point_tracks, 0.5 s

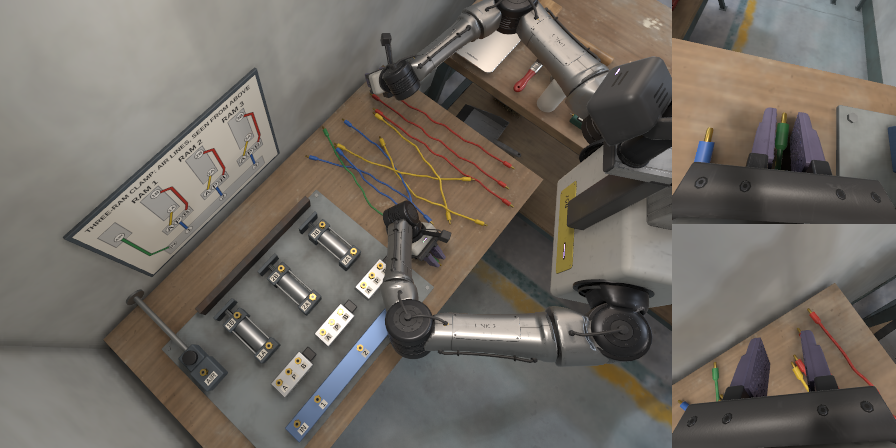R 117 -425 1199, -29 -37 89, 91 -40 13, 35. L 283 98 1174, 63 67 38, -64 73 -24, 19. Base. Camera 1170, 0 -31 -95
0: (392.3, 78.7, 1.093)
1: (366.8, 79.8, 1.195)
2: (383.9, 72.9, 1.202)
10: (410.9, 229.4, 1.128)
11: (430.7, 262.8, 1.170)
12: (438.6, 252.6, 1.179)
base: (0.000, 0.000, 0.000)

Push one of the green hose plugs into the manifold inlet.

0: (392.4, 78.6, 1.092)
1: (366.9, 79.7, 1.195)
2: (384.0, 72.9, 1.202)
10: (410.7, 229.4, 1.129)
11: (432.4, 260.3, 1.173)
12: (436.5, 255.0, 1.178)
